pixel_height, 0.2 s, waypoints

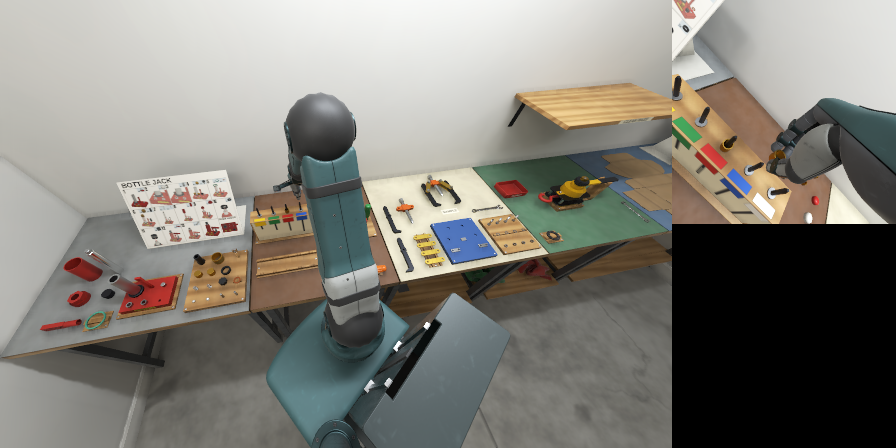R -155 630 644, 0 100 0, -32 0 95, 10, tips 15 32 125, 22 57 126, 4 58 126. Base. Head -46 52. Camera 866, 0 79 62, 100 0 0

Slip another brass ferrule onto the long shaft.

R297196222500500500490t502509498i499494498m500498499 B500500500 E501500
